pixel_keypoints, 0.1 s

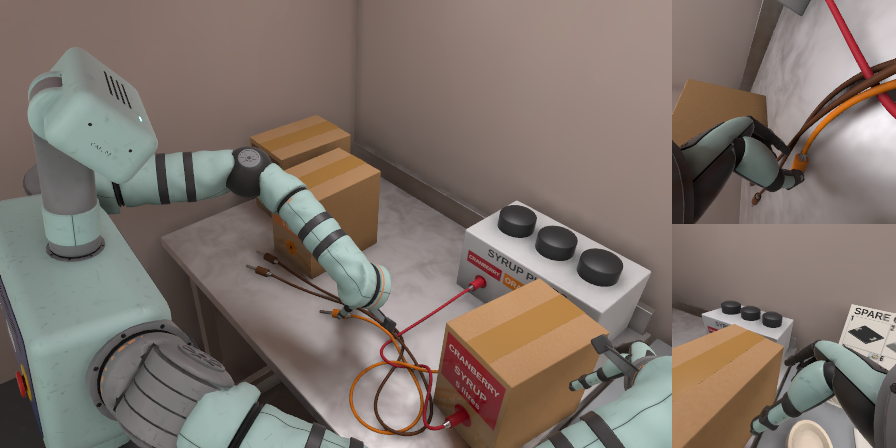R 358 199 770, -37 38 85, 78 -37 51, 54, tips 13 -5 105, 13 85 105, 6 37 62. L 17 167 1114, -41 65 64, -31 56 -76, 15, tips 13 -20 105, 13 -59 105, 5 -37 63. Base. Camera 828, 0 -80 -60

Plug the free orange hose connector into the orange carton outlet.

R833690500743732502769695499t500500500i500500500m500500500 L532576508503637507508619507t500500500i500499500m500500500 B500500500
